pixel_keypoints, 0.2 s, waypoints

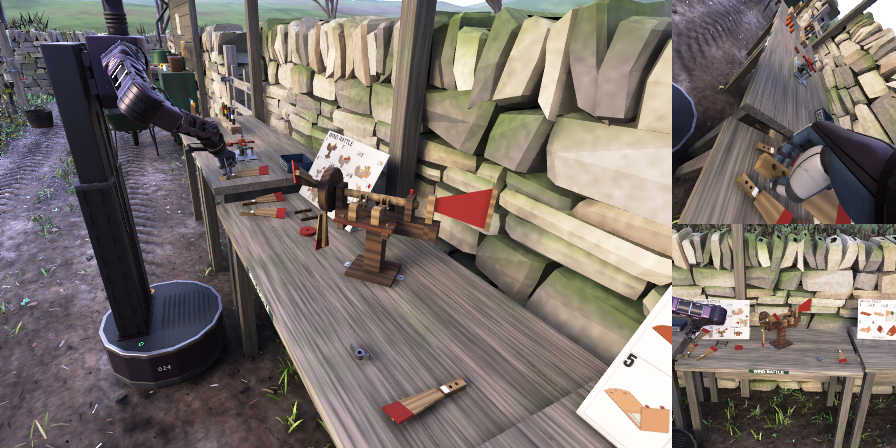R -392 -176 1355, 19 90 40, -1 -41 91, 12, tips 11 25 104, 21 49 105, 7 51 105, -8 36 47, -18 35 43. Base. Camera 617, 3 -90 -44

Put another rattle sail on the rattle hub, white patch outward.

R386378460404425453407423446t505525490i497487495m498489494r500500500l501499501 B500501500
